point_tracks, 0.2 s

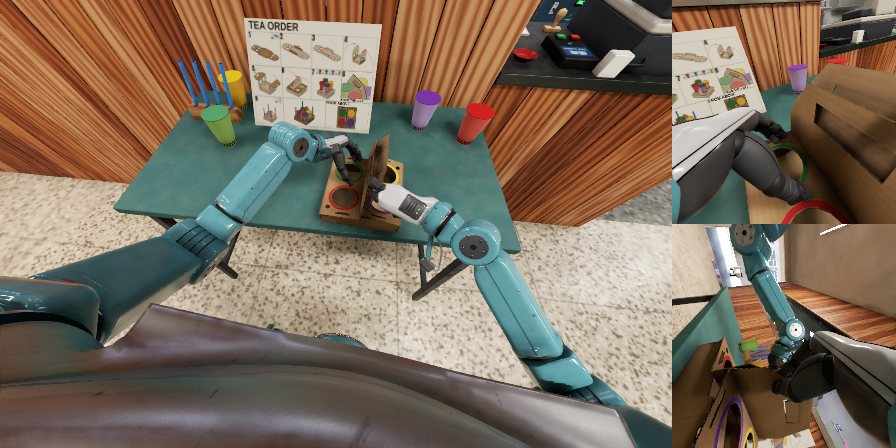R 87 -74 504, -30 -38 87, -80 -40 -45, 0, tips 13 39 124, 21 48 125, 3 52 126. L 50 -155 630, 54 53 66, -26 84 -47, 78, tips 15 0 124, 21 -93 125, 4 -94 125. Base. Camera 533, 0 -51 -86
0: (404.0, 207.2, 0.400)
1: (376.6, 192.1, 0.509)
2: (370.2, 188.0, 0.500)
3: (0.013, 0.039, 0.124)
4: (0.021, 0.048, 0.125)
5: (0.003, 0.052, 0.126)
10: (329.0, 134.0, 0.551)
11: (348.7, 181.0, 0.607)
12: (356.3, 155.5, 0.653)
13: (0.015, 0.000, 0.124)
14: (0.021, -0.093, 0.125)
15: (0.004, -0.094, 0.125)
base: (0.000, 0.000, 0.000)

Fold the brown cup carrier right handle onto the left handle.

0: (403.8, 206.9, 0.401)
1: (376.2, 191.9, 0.510)
2: (369.9, 187.7, 0.501)
3: (0.022, 0.077, 0.102)
4: (0.018, 0.023, 0.111)
5: (0.006, 0.035, 0.115)
10: (329.0, 136.3, 0.558)
11: (348.2, 183.0, 0.612)
12: (355.8, 158.2, 0.660)
15: (0.002, -0.093, 0.126)
